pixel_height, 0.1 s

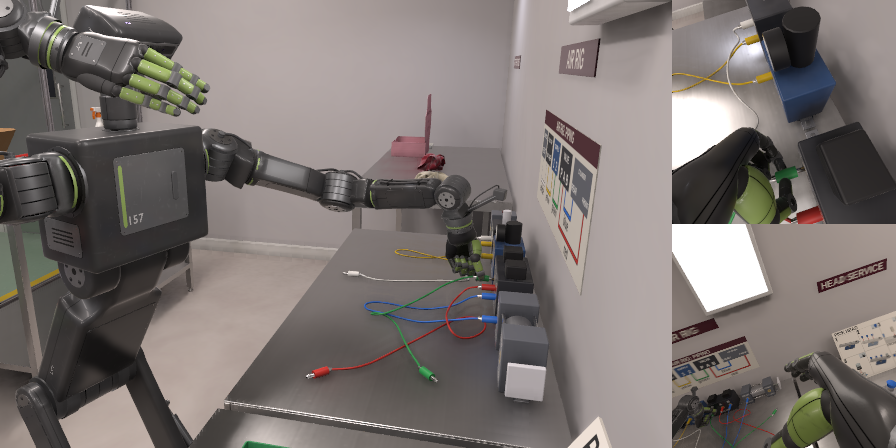R -222 39 785, 61 56 57, 73 -10 -68, 96, tips 15 -12 123, 21 106 124, 4 106 125, -13 107 122, -28 104 102. L 332 479 1170, 25 83 -50, -13 -48 -87, 2, tips 18 -34 106, 19 -57 108, 6 -45 63, -10 -43 55, -22 -42 50. Base. Camera 520, 0 28 96, 100 0 0

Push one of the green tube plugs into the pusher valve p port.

R175092481500500500500 L483282042500500500498t501491496i502510494m500500499r500500500l500500500 B500500500
